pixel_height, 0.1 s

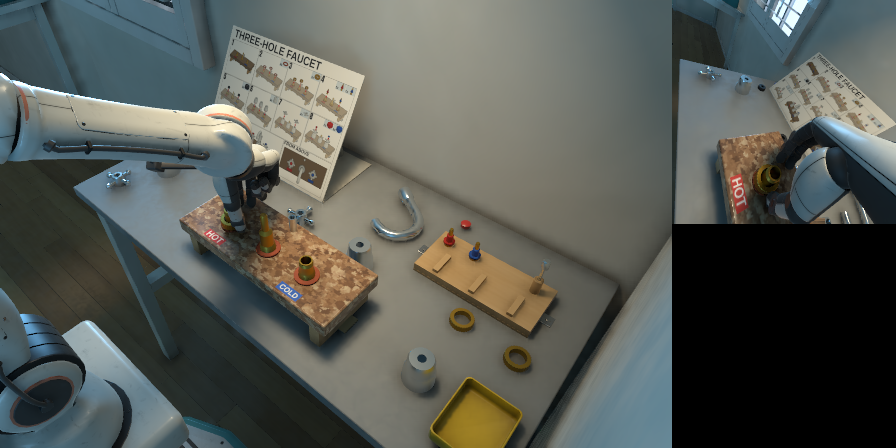R -190 665 719, -1 100 0, 0 0 100, 49, tips 21 30 177, 34 101 178, 9 101 177, -14 57 94, -30 55 84. Base. Camera 777, 0 70 71, 100 1 0

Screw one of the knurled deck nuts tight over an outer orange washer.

R231209112500500499501t500500500i500501500m500501500r500500500l501500500 B500500500
